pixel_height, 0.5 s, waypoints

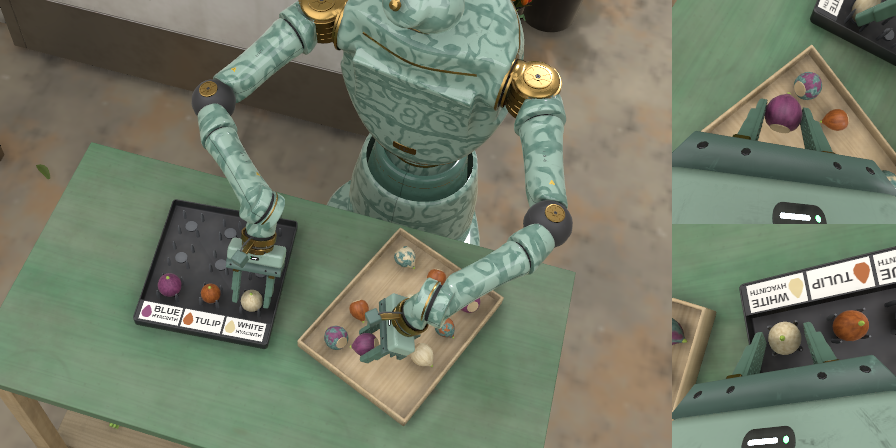R -114 1700 875, -11 85 -52, -98 -2 18, 54. L 118 1661 758, -53 85 -1, -1 1 100, 46. Base. Camera 1739, 3 85 53, 100 -3 0

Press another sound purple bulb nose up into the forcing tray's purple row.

R251295049500500500500 L365341084501500501494 B500500500
